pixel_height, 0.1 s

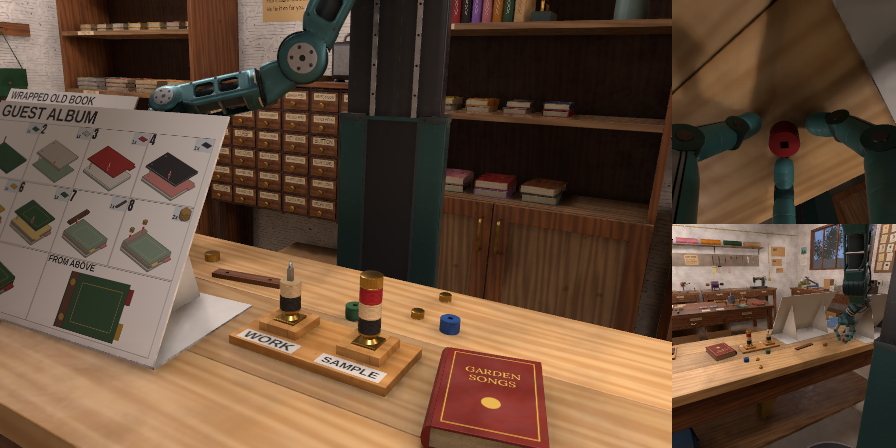R -317 304 971, -1 100 1, 13 0 99, 43, tips 0 -30 153, 26 15 152, -26 15 152. Base. Camera 320, 1 27 96, 100 -3 0

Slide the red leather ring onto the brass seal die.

R161235016500500500493t500505500i496498501m503498501 B500500500
